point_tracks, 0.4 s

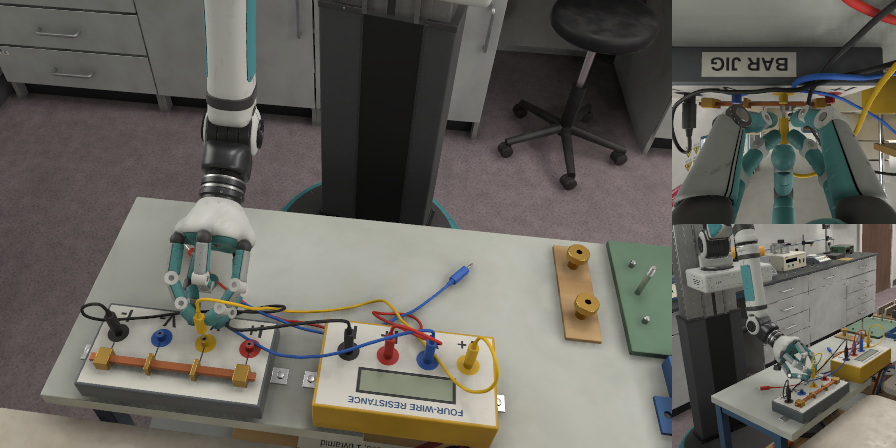R -170 114 766, -12 96 -25, 54 -15 -83, 23, tips 0 -26 146, 25 -9 147, 9 7 145, 12 -17 93, -9 -6 145. Base. Camera 739, 1 -66 -75
0: (216.3, 222.0, 0.795)
1: (194.9, 313.4, 0.783)
2: (206.9, 312.7, 0.748)
3: (0.000, -0.026, 0.146)
4: (0.025, -0.009, 0.147)
5: (0.009, 0.007, 0.145)
6: (0.012, -0.017, 0.093)
7: (-0.009, -0.006, 0.145)
base: (0.000, 0.000, 0.000)

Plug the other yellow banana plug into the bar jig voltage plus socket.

0: (216.3, 227.0, 0.801)
1: (195.4, 317.7, 0.788)
2: (206.4, 317.3, 0.756)
5: (-0.004, -0.004, 0.135)
7: (0.005, 0.003, 0.135)
